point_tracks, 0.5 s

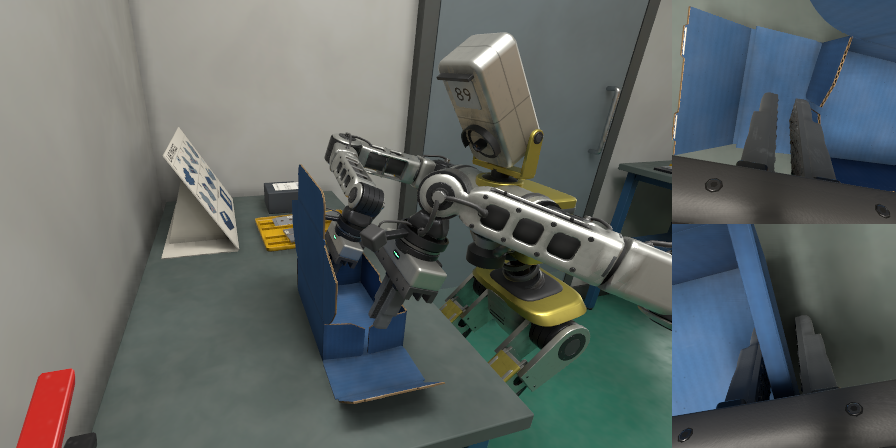R -27 123 852, -43 83 35, -23 -48 85, 19. L 66 138 565, -36 85 37, -26 -47 84, 11. Base. Camera 1269, 3 -92 -39
0: (346.4, 233.7, 0.810)
1: (325.0, 282.5, 0.836)
2: (321.4, 272.2, 0.869)
10: (414.3, 248.5, 0.521)
11: (375.3, 307.8, 0.579)
12: (382.7, 322.0, 0.552)
base: (0.000, 0.000, 0.000)

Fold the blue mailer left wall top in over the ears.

0: (346.4, 237.7, 0.812)
1: (324.1, 285.7, 0.839)
2: (320.8, 275.2, 0.872)
10: (446.6, 326.6, 0.401)
11: (407.0, 371.9, 0.485)
12: (413.2, 387.4, 0.471)
